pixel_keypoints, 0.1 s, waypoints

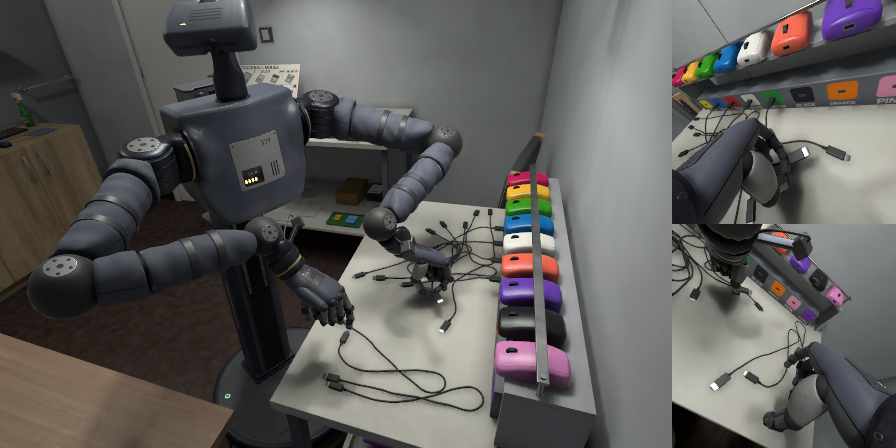R -15 194 830, 9 86 51, 93 12 -35, 50, tips 15 2 124, 15 91 125, 6 43 74, -10 40 66, -21 39 59. L 230 163 947, 16 93 32, -96 22 -17, 0, tips 18 -37 107, 19 -51 108, 6 -45 63, -10 -43 56, -22 -42 51. Base. Camera 672, -8 -86 -51

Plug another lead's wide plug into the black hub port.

R485571501477636500505645502t500500500i500500500m500500500r500500501l500500500 L597535490600607492607601497t501491495i502508496m500500502r500501502l501501503 B500500500
